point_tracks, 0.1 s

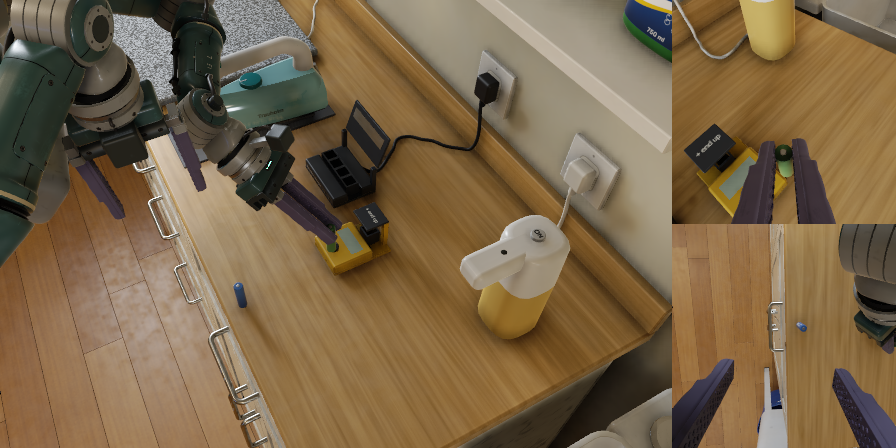R -194 -34 661, 7 53 84, 93 -34 14, 80. L -9 7 838, 70 60 39, -30 74 -60, 13. Camera 774, -2 -63 -78
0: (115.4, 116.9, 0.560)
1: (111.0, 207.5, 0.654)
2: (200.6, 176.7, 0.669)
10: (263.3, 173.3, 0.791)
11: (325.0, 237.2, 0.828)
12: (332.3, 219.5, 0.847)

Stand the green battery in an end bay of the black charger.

0: (115.4, 116.8, 0.560)
1: (111.1, 207.4, 0.654)
2: (200.7, 176.7, 0.669)
10: (270.3, 152.4, 0.816)
11: (334.8, 204.2, 0.866)
12: (336.6, 193.7, 0.878)
